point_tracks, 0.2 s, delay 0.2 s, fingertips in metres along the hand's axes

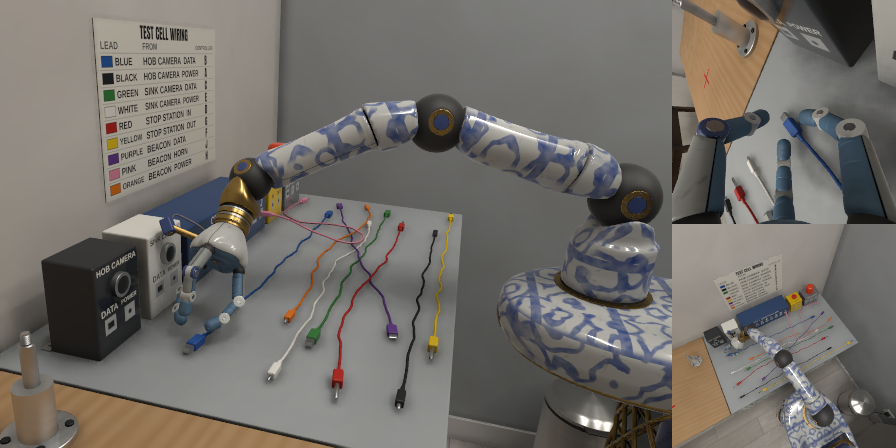R -209 134 785, -26 84 -48, 14 53 84, 39, tips 0 -28 146, 24 14 146, -23 13 146. Base. Camera 433, 7 -95 -32
0: (222.3, 244.4, 0.843)
1: (185.2, 306.0, 0.760)
2: (199.8, 321.5, 0.809)
3 thumb: (0.000, -0.028, 0.146)
4 index: (0.024, 0.014, 0.146)
5 middle: (-0.023, 0.013, 0.146)
base: (0.000, 0.000, 0.000)

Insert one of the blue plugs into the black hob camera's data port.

0: (229.2, 259.8, 0.839)
1: (192.5, 325.8, 0.768)
2: (201.6, 334.4, 0.797)
3 thumb: (0.000, -0.014, 0.142)
4 index: (0.007, 0.004, 0.139)
5 middle: (-0.007, 0.004, 0.140)
